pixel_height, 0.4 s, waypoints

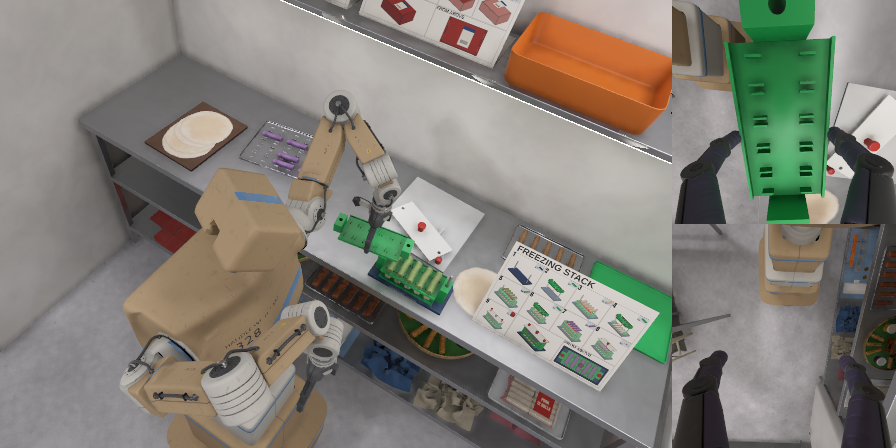R 64 1172 453, 0 100 0, 53 0 85, 126, tips 0 -74 146, 0 74 147. L 230 1226 941, 0 100 2, 41 -2 91, 99, tips 0 58 147, 0 -57 147. Base. Camera 1414, 7 78 62, 100 -9 0

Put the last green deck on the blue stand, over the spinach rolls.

R317380242500500500500 L384265183498513500485t500489501i500517501 B500500500
